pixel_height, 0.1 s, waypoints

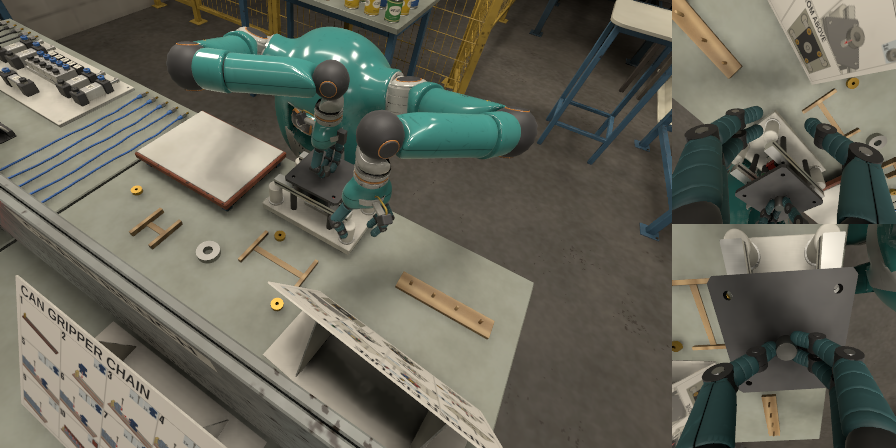R 23 590 630, 1 100 1, 53 -1 85, 13, tips 0 -15 145, 12 15 146, -12 16 146. L 93 554 422, 0 100 0, -95 0 -30, 46, tips 0 32 145, 12 -31 146, -12 -31 147. Base. Camera 765, 7 79 61, 100 -8 0

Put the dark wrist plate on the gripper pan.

R324168176500500500487t500522489i500483493m500481492 L358229211500500500501t500500500i500500500m500500500 B500500500
